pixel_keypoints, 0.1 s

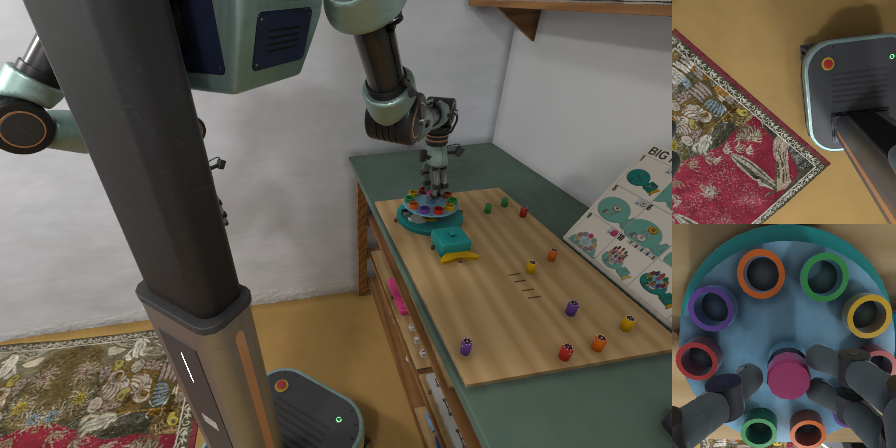R 280 -95 1066, 5 84 53, 24 51 -83, 26, tips 0 -22 145, 12 21 146, -12 21 146. L -352 -34 1005, 4 84 54, 75 33 -58, 126, tips 0 75 145, 12 -74 147, -12 -74 147. Base. Camera 608, -4 -84 -54

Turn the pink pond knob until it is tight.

R598393499586446498601455501t500499500i500500500m500500500 L362421500388493500359468500 B500500500
